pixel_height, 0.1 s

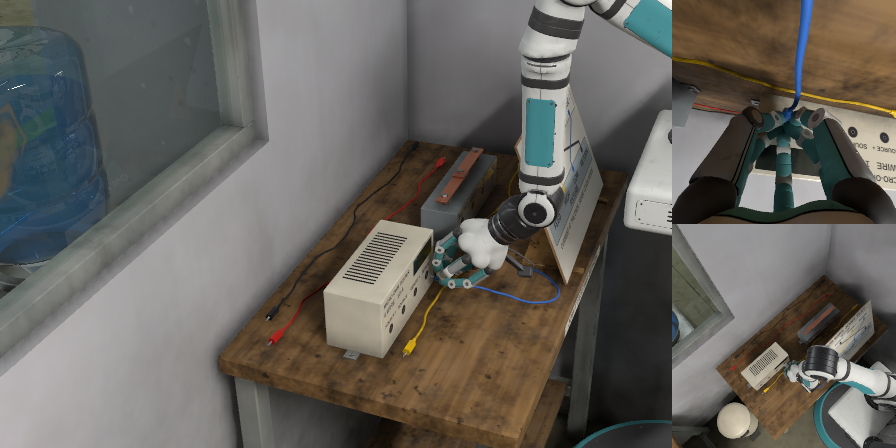R 155 1012 1506, -62 73 29, -75 -46 -47, 3, tips 0 -11 146, 16 2 147, 5 6 144, -6 8 145, -8 -3 145. Base. Camera 1069, -2 51 86, 100 5 0

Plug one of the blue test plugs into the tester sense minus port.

R442270058500500500497t500511494i481499490m493491493r507491493l513505491 B500500500
